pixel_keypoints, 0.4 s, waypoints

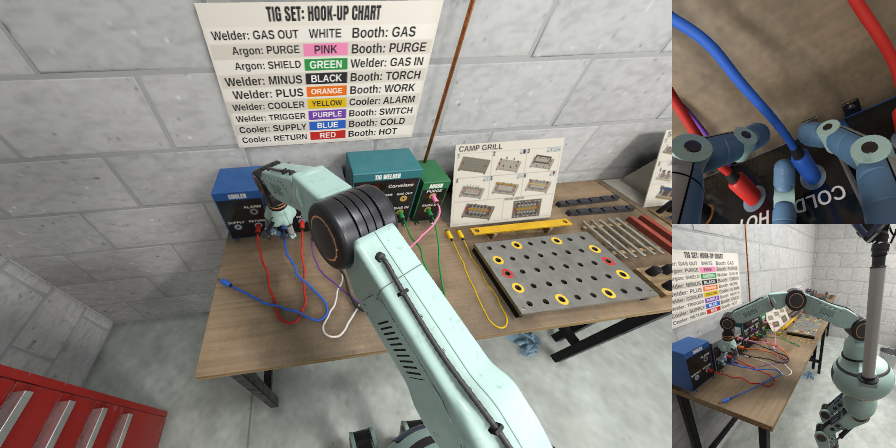R -173 27 829, -3 57 82, -65 -63 42, 27, tips 0 -21 146, 19 10 147, -19 12 147. Base. Head -8 46. Camera 685, 0 -69 -72

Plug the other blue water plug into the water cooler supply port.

R442477473451515479445505474t500500500i500500500m501500500 B500500500
